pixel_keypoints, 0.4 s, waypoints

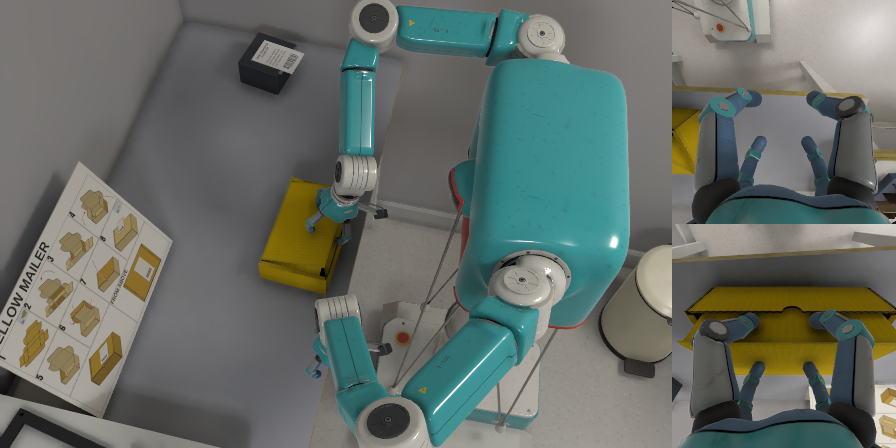R -14 -5 1616, -24 44 87, -85 33 -41, 73, tips 0 -43 123, 44 0 123, 0 43 123, -43 0 123. L -1 263 1423, -2 51 86, 57 72 -41, 67, tips 0 40 123, 40 0 123, 0 -40 123, -40 0 123. Base. Camera 2283, 2 -51 -86

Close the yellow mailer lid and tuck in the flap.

R491454507509487499476511511t500505500i494500500m500494500r506500500 L500667501512731500485675501t500500500i501500500m500499500r500500500 B500500500
